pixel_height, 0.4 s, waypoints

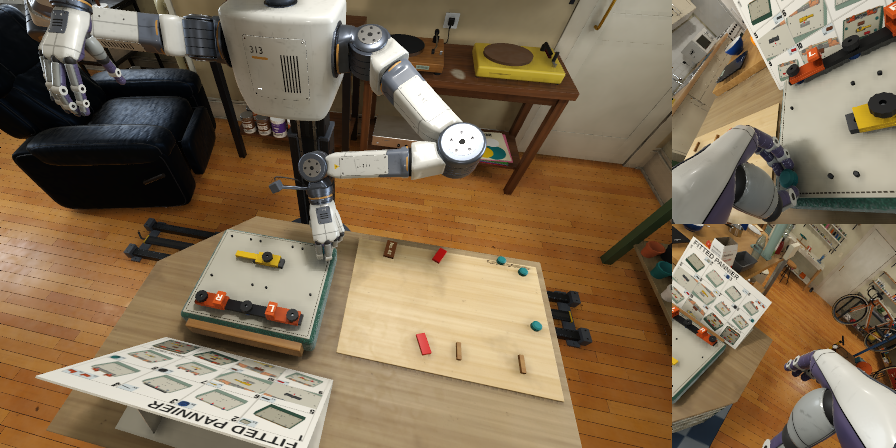R -468 321 591, 0 100 0, -21 0 -98, 96, tips 15 -12 123, 21 106 124, 4 106 125, -13 107 122, -28 104 102. L -41 689 465, 1 100 0, -22 0 98, 19, tips 15 -30 124, 23 -65 125, 6 -65 125, -10 -43 56, -22 -41 51. Base. Camera 772, 0 78 62, 100 1 0

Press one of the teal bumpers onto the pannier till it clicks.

R101092450 L321245098500500500509t500505500i500497500m500497500r500502504l500502504 B500500500
